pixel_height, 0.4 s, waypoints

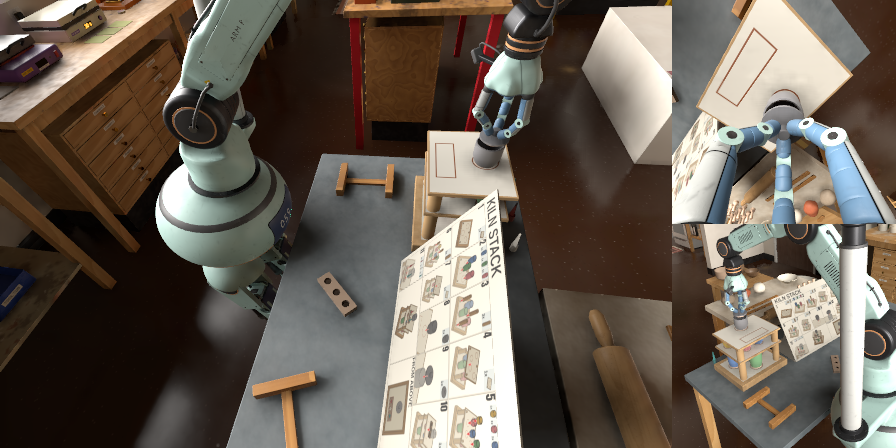R 286 427 590, -1 100 0, 100 1 0, 10, tips 0 -13 146, 11 6 146, -12 7 146. Base. Camera 705, -7 76 65, 100 9 0

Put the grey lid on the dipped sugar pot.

R496128276500500499490t500508496i489493494m512495494
